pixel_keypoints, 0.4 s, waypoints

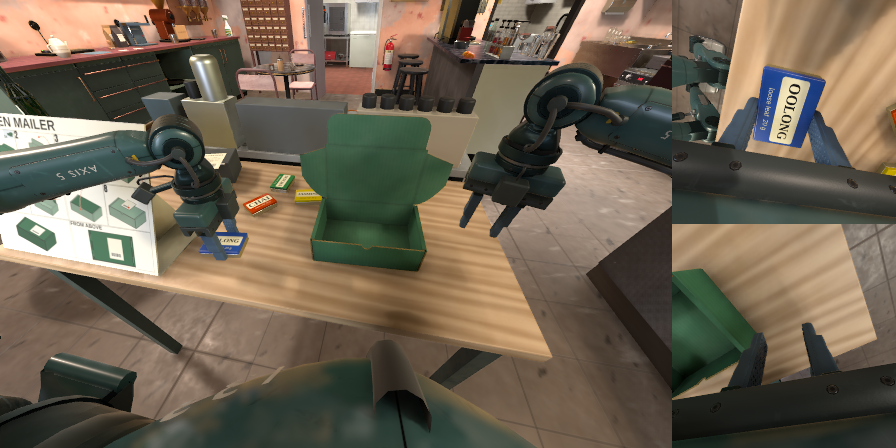R 262 1 407, -2 72 69, 88 33 -33, 40. L -223 38 457, 0 73 68, 5 -68 73, 54. Base. Head 11 43. Camera 409, 0 -73 -68

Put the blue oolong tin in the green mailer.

R680411501 L410406422439477429414507447 B500500500
